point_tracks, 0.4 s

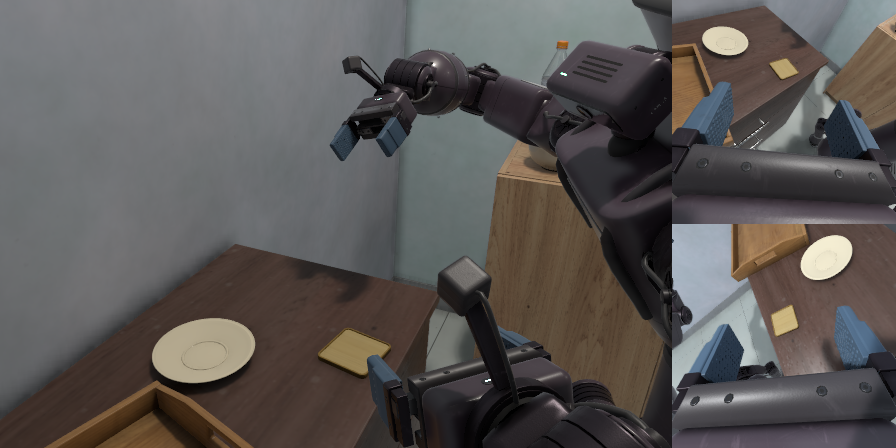R 43 -128 922, -49 74 -46, -70 -2 72, 94. L 85 115 453, -26 -14 95, 95 -19 23, 94. Camera 564, 0 -90 -44
0: (394.1, 98.7, 0.978)
1: (388.0, 142.0, 0.882)
2: (337.2, 147.7, 0.963)
10: (528.3, 442.4, 0.338)
11: (502.7, 348.1, 0.466)
12: (373.9, 383.8, 0.439)

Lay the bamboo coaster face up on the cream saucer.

0: (374.9, 145.0, 0.960)
1: (371.4, 201.1, 0.872)
2: (321.2, 201.1, 0.954)
10: (527.4, 442.4, 0.338)
11: (502.3, 348.0, 0.466)
12: (373.4, 383.6, 0.440)
